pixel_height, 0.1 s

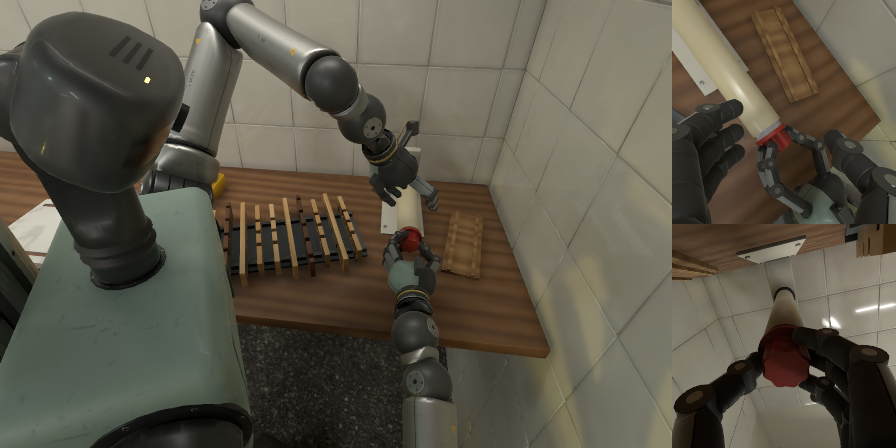R 163 512 589, 13 1 99, -98 -13 13, 33, tips 0 -24 145, 23 17 145, 0 27 147, -23 17 145. L 158 400 607, 50 82 28, 66 -15 -74, 72, tips 0 45 145, 23 -44 147, 0 -44 146, -23 -44 147. Base. Camera 630, 0 61 79, 100 0 0

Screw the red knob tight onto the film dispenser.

R408243120509500560485t500504499i500503501m500492499r500502500 L412197230500500500501t500500500i500500500m500500500r500499500 B500500500
